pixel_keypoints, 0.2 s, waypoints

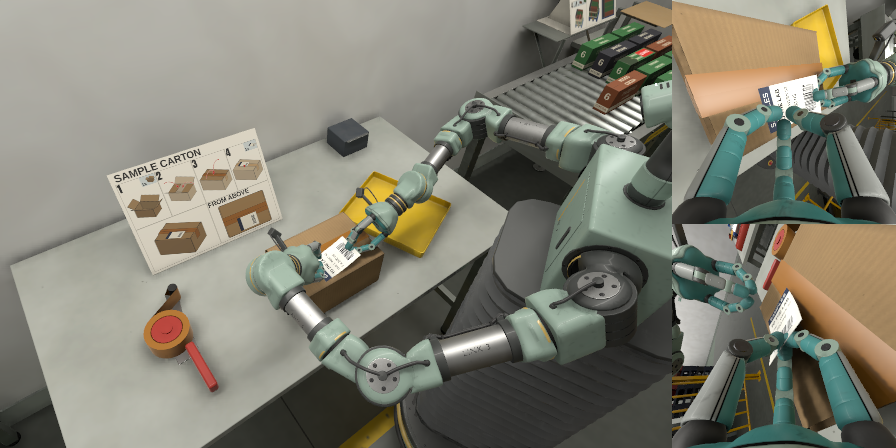R 39 59 1105, -74 67 -11, 26 44 86, 0, tips 0 -7 146, 6 4 146, -4 4 146. L -50 90 1029, 32 -2 95, 37 -92 -15, 6, tips 0 11 147, 9 -5 147, -10 -6 147. Base. Camera 1015, 6 -67 -74

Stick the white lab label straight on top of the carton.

R546490509512528497517539520t500524484i474485478m528483475 L469562532490545528485562529t500499499i500500500m500500500 B500500500
